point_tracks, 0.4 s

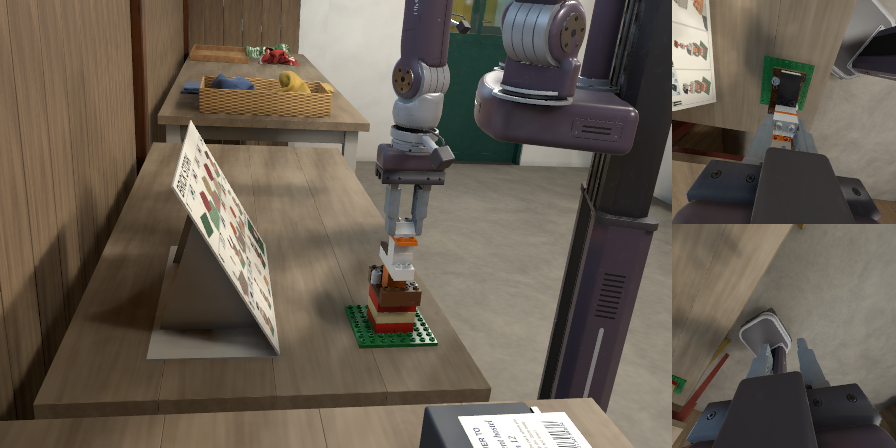R 234 -376 1627, -7 93 35, 54 -26 80, 37. L 104 2 977, -7 93 36, 98 1 18, 31. Base. Camera 525, 7 -93 -35
0: (432.4, 27.3, 1.584)
1: (421.5, 77.0, 1.604)
2: (431.1, 75.3, 1.650)
10: (411.4, 148.4, 0.935)
11: (418.5, 224.4, 0.982)
12: (386.6, 224.2, 0.973)
base: (0.000, 0.000, 0.000)

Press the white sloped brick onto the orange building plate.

10: (411.2, 149.0, 0.935)
11: (427.2, 224.9, 0.986)
12: (377.3, 224.7, 0.971)
